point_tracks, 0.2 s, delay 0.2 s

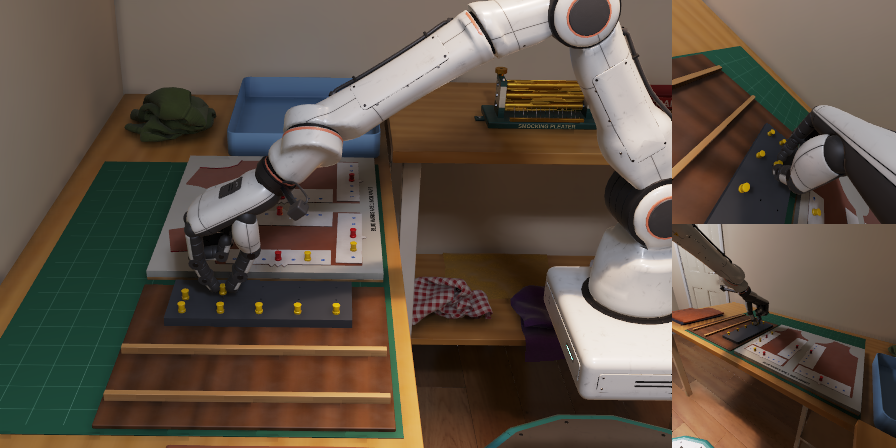R -180 91 1425, -5 82 56, -100 -5 -2, 0, tips 21 52 176, 23 79 177, 9 62 98, -14 57 87, -30 57 79. Base. Camera 785, 1 -89 -46
0: (219.5, 217.7, 1.357)
1: (227.4, 281.0, 1.425)
2: (214.7, 280.4, 1.424)
3: (0.021, 0.052, 0.176)
4: (0.023, 0.079, 0.177)
5: (0.009, 0.062, 0.098)
6: (-0.014, 0.057, 0.087)
7: (-0.030, 0.057, 0.079)
base: (0.000, 0.000, 0.000)

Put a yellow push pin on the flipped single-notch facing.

0: (233.9, 180.5, 1.379)
1: (241.0, 244.5, 1.447)
2: (228.5, 243.9, 1.447)
3: (0.023, 0.070, 0.170)
4: (0.026, 0.062, 0.171)
5: (0.009, 0.061, 0.093)
6: (-0.015, 0.058, 0.082)
7: (-0.029, 0.058, 0.075)
